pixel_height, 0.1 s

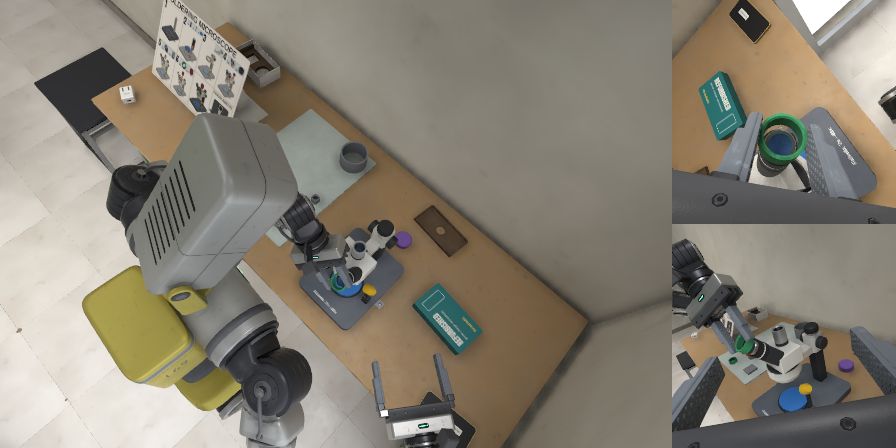R 191 810 98, -13 7 99, 99 1 12, 110. L 65 880 278, 44 79 -41, -86 50 4, 37. Base. Camera 1170, 6 90 43, 100 -7 0

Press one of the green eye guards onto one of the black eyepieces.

R406364360 L338281282500500500490 B500500500
